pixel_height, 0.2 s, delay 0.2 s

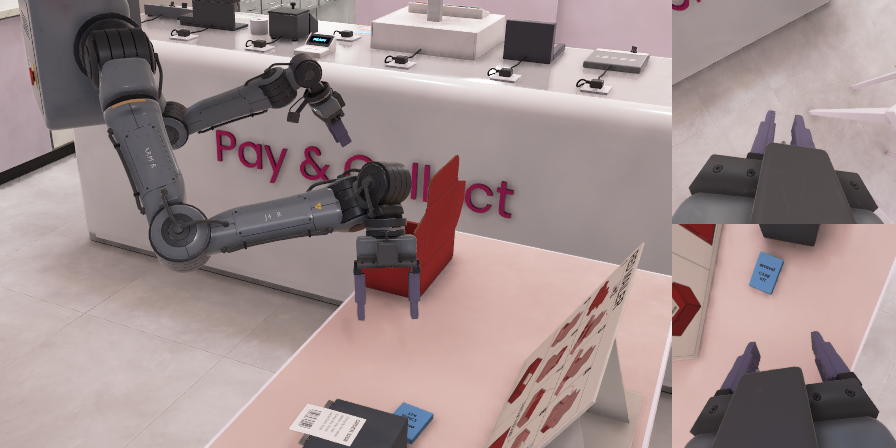R 88 685 1122, 4 92 -39, -100 4 0, 75. L 20 673 1939, 43 88 19, 40 0 -92, 26. Base. Camera 795, 0 43 90, 100 -1 0

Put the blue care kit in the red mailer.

R405344103503535501500 L341137122
